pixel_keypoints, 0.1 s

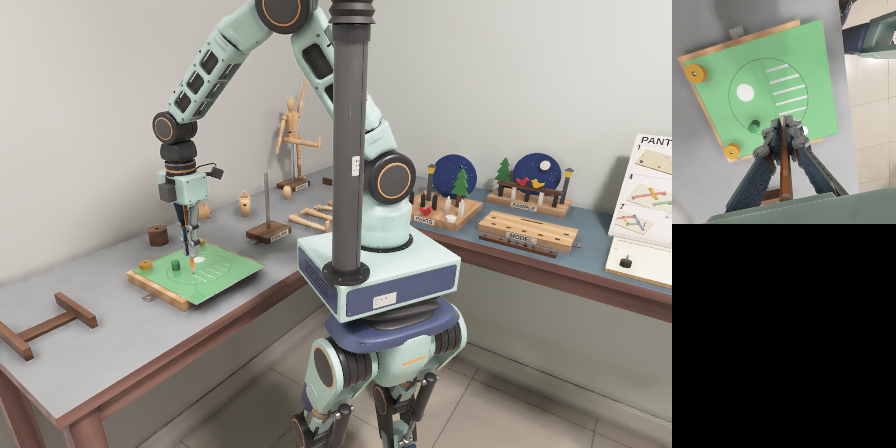R -337 55 1000, -1 92 39, 82 24 -53, 7. Base. Camera 1438, 1 -92 -40

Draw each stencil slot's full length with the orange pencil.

R348462507352532505357536509
